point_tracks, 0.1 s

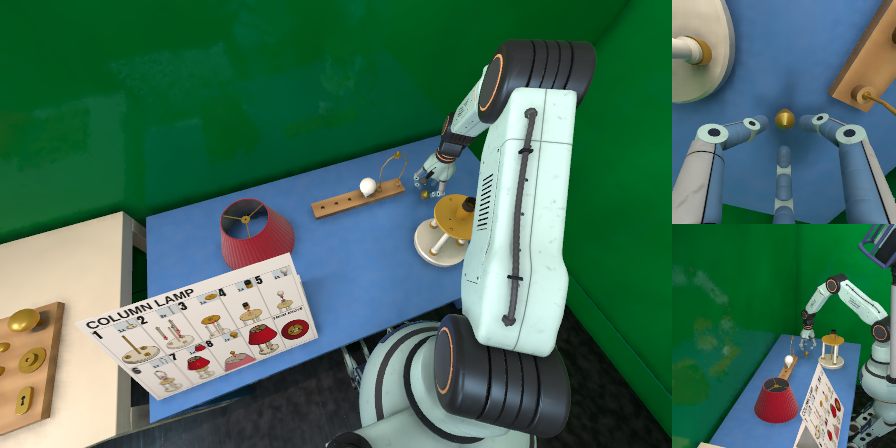R 321 -125 907, -1 49 87, -24 -85 48, 40, tips 0 -28 146, 24 14 147, -24 14 146. Base. Head -18 61. Camera 793, 0 -49 -87
0: (440.7, 162.5, 0.803)
1: (432.0, 193.5, 0.893)
2: (424.8, 180.0, 0.922)
3: (0.000, -0.028, 0.146)
4: (0.024, 0.014, 0.147)
5: (-0.024, 0.014, 0.146)
base: (0.000, 0.000, 0.000)
head: (-0.319, 1.059)

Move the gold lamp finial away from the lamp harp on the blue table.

0: (440.6, 162.7, 0.804)
1: (431.9, 193.6, 0.894)
2: (424.7, 180.0, 0.922)
3: (0.000, -0.028, 0.147)
5: (-0.024, 0.014, 0.147)
head: (-0.316, 1.059)
